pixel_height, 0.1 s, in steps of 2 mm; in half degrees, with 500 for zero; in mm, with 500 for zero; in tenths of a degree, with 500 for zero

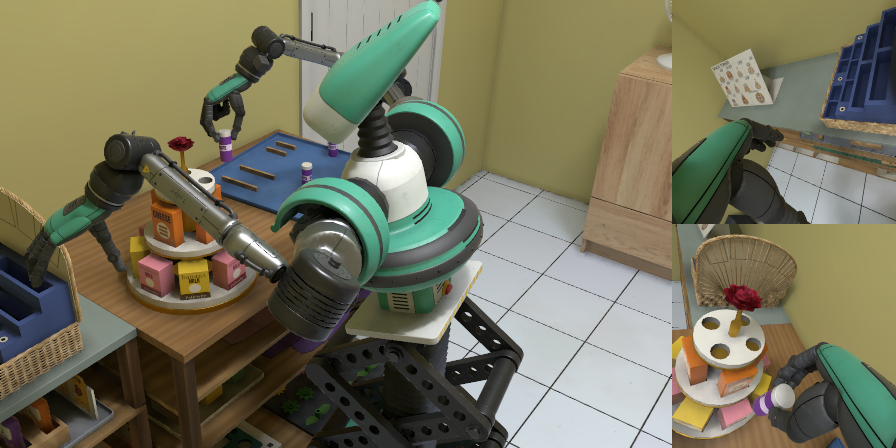R -232 698 1532, 3 99 -16, -99 1 -13, 20, tips 15 29 124, 24 64 126, 7 64 125, -10 42 56, -22 42 51. L -380 664 959, 1 100 -1, 99 -1 16, 96, tips 15 12 123, 21 -106 124, 4 -106 125, -13 -107 122, -28 -104 102. Base. Camera 1753, 1 52 86, 100 -2 0

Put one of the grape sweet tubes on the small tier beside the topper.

R203131537498496501485t504524491i498487496m499489496r500500500l500500500 L079267544500500500500
